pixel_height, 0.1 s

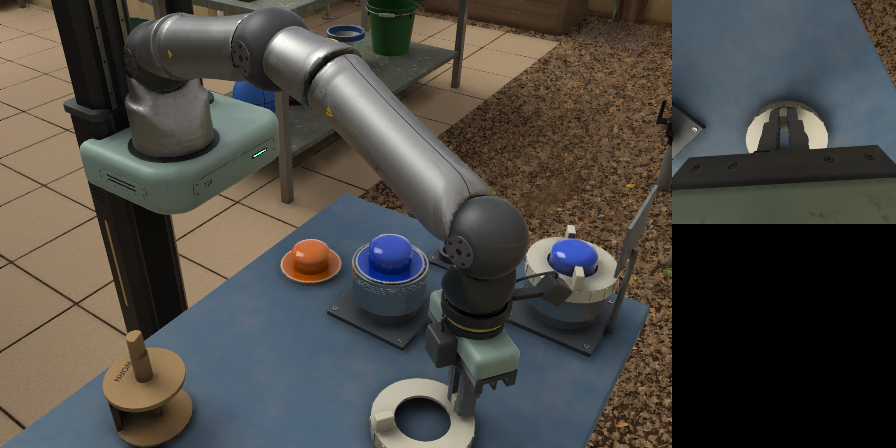R 138 570 485, 0 100 0, 31 0 -95, 9. Camera 606, 0 56 83, 100 1 0

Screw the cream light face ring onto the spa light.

R461393042500500500498
